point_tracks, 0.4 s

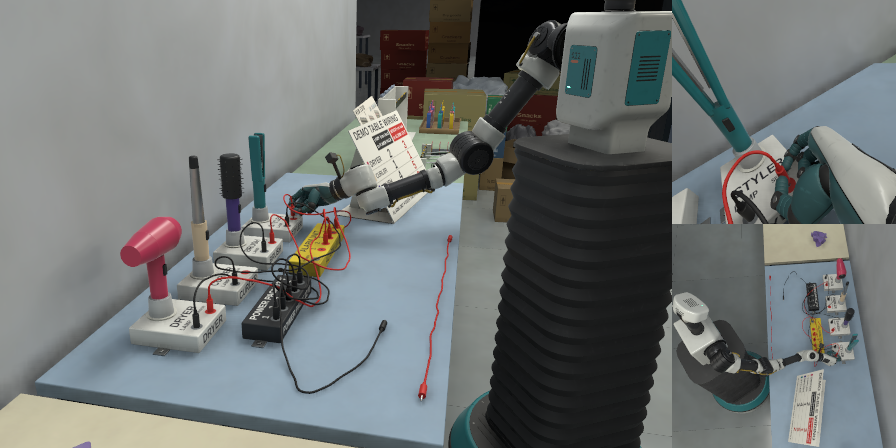R -126 -31 1619, -71 69 -14, -47 -31 83, 2, tips 18 34 106, 19 57 108, 6 45 62, -10 43 56, -22 42 51. Base. Camera 1379, 0 -94 -34
0: (320.7, 183.1, 1.636)
1: (292.0, 213.1, 1.610)
2: (288.9, 210.8, 1.628)
3: (0.018, 0.034, 0.106)
4: (0.019, 0.057, 0.108)
5: (0.006, 0.045, 0.062)
6: (-0.010, 0.043, 0.056)
7: (-0.022, 0.042, 0.051)
base: (0.000, 0.000, 0.000)

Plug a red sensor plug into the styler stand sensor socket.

0: (321.2, 184.7, 1.636)
1: (291.9, 214.3, 1.612)
2: (289.1, 212.1, 1.628)
3: (0.019, 0.052, 0.096)
4: (0.022, 0.042, 0.098)
5: (0.006, 0.045, 0.063)
6: (-0.010, 0.044, 0.056)
